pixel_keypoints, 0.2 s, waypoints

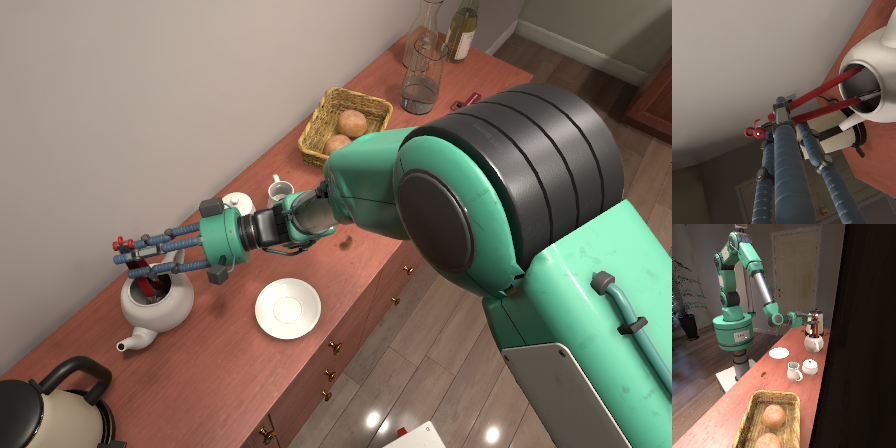R -357 61 772, -98 22 -2, 0 13 99, 39. Camera 930, 6 -56 -83

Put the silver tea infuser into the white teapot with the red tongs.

R361520481285543483300545478
